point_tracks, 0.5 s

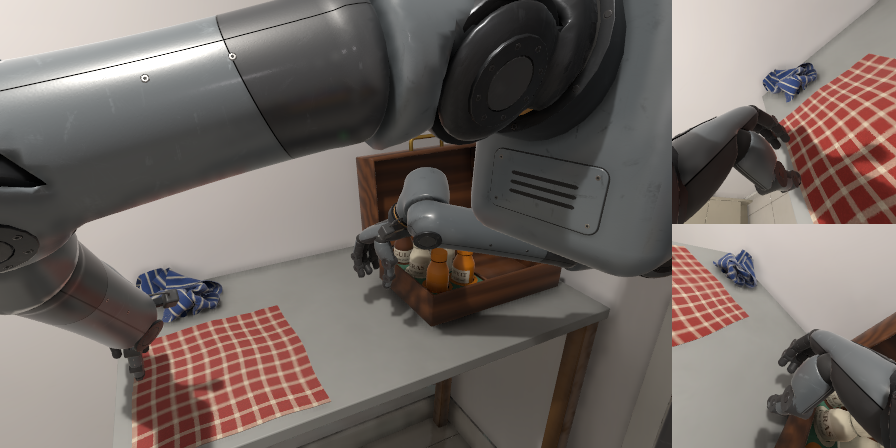R 78 102 844, 4 92 40, -62 -29 73, 46, tips 17 15 124, 26 78 125, 6 78 125, -15 79 121. L -324 219 691, 4 92 40, 41 35 -84, 46, tips 17 -15 124, 26 -78 125, 6 -78 125, -15 -78 121. Camera 537, -3 -92 -40
0: (374.3, 218.8, 0.796)
1: (386.0, 280.7, 0.820)
2: (363.2, 268.0, 0.868)
3: (0.017, 0.015, 0.124)
4: (0.026, 0.078, 0.125)
5: (0.006, 0.078, 0.125)
6: (-0.015, 0.079, 0.121)
10: (119.0, 294.7, 0.643)
11: (137.4, 370.0, 0.664)
12: (136.5, 345.0, 0.719)
13: (0.017, -0.015, 0.124)
14: (0.026, -0.078, 0.125)
15: (0.006, -0.078, 0.125)
16: (-0.015, -0.078, 0.121)

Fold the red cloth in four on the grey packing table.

0: (345.3, 235.0, 0.778)
1: (357.8, 298.0, 0.801)
2: (336.7, 283.9, 0.850)
3: (0.017, 0.016, 0.124)
4: (0.027, 0.077, 0.125)
6: (-0.015, 0.078, 0.120)
10: (122.6, 305.7, 0.651)
11: (140.5, 379.9, 0.671)
12: (139.7, 354.0, 0.728)
14: (0.027, -0.079, 0.125)
